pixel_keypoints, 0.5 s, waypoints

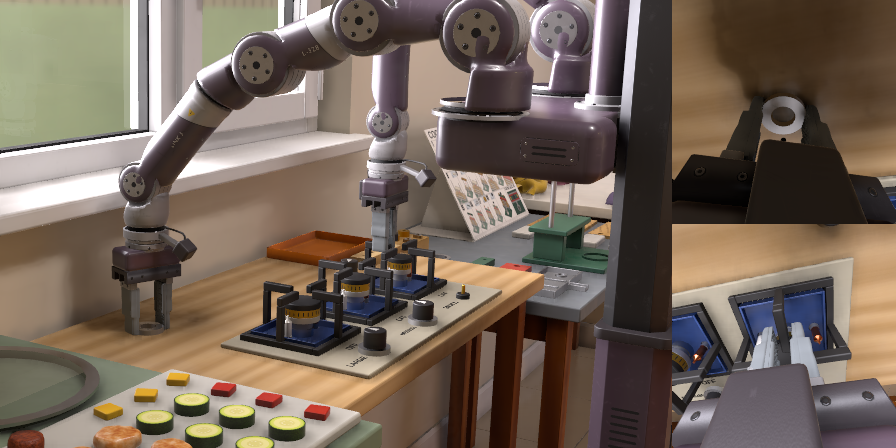R 86 36 1937, -3 98 20, 48 -17 86, 18. L -293 154 1662, -2 98 20, 77 -11 63, 43. Base. Camera 514, 3 -98 -21

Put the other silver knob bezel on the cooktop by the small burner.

R557402504550501504559496504 L331499503345608501316615505 B500500500
